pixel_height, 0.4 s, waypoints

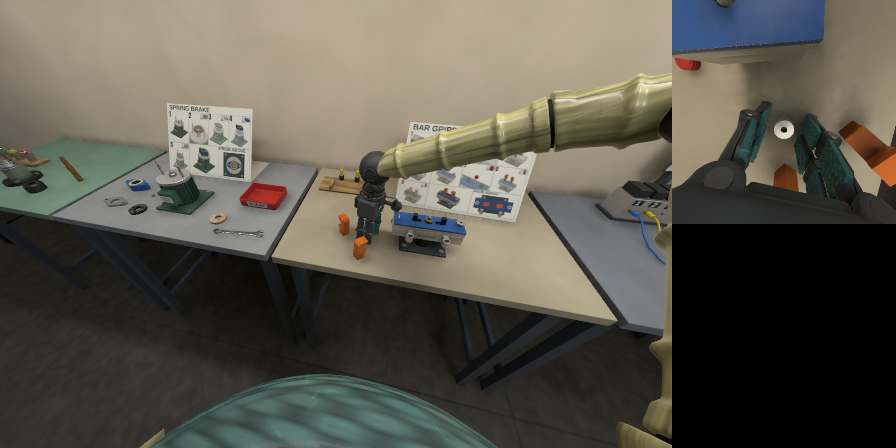R 104 510 527, 0 100 0, -55 1 -83, 42. Base. Camera 532, 0 67 74, 100 0 0

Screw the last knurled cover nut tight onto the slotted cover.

R367232021500500500460 B500500500
